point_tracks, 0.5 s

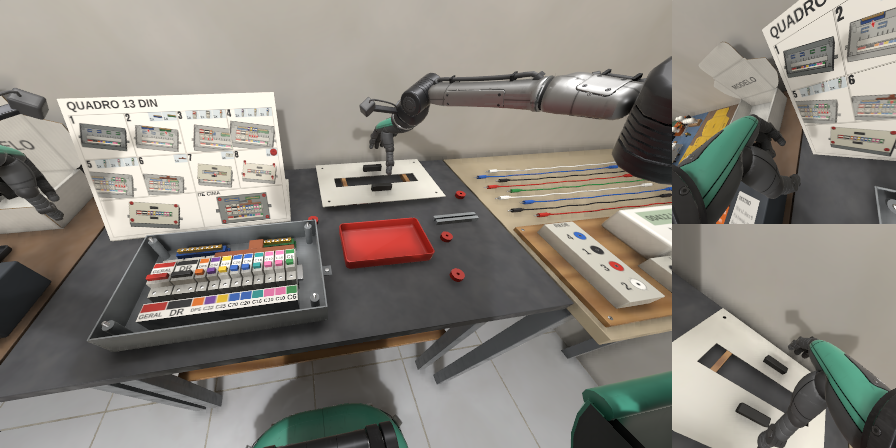R 127 -187 644, -3 70 71, -17 -71 69, 96, tips 15 -24 116, 21 118 117, 4 119 118, -13 119 114, -28 116 94. L -509 -37 402, -2 69 72, 69 53 -49, 32, tips 15 -14 125, 15 -79 125, 6 -44 74, -10 -40 66, -21 -39 60. Base. Head -9 38. Camera 424, 2 -69 -72
0: (387.6, 114.2, 0.558)
1: (385.8, 168.8, 0.604)
2: (373.4, 148.2, 0.684)
3: (0.015, -0.024, 0.116)
4: (0.021, 0.118, 0.117)
5: (0.004, 0.119, 0.118)
6: (-0.013, 0.119, 0.114)
7: (-0.028, 0.116, 0.094)
10: (-24.3, 137.7, 0.316)
11: (52.6, 209.7, 0.389)
12: (50.3, 195.6, 0.415)
13: (0.015, -0.014, 0.125)
14: (0.015, -0.079, 0.125)
15: (0.006, -0.044, 0.074)
16: (-0.010, -0.040, 0.066)
17: (-0.021, -0.039, 0.060)
base: (0.000, 0.000, 0.000)
head: (-0.155, 0.665)

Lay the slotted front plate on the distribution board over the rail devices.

0: (386.3, 120.0, 0.574)
1: (384.3, 172.7, 0.621)
2: (373.2, 151.8, 0.700)
3: (0.015, -0.025, 0.116)
7: (-0.028, 0.115, 0.094)
10: (-24.9, 137.1, 0.315)
11: (52.2, 209.3, 0.389)
12: (50.0, 195.1, 0.414)
head: (-0.154, 0.664)
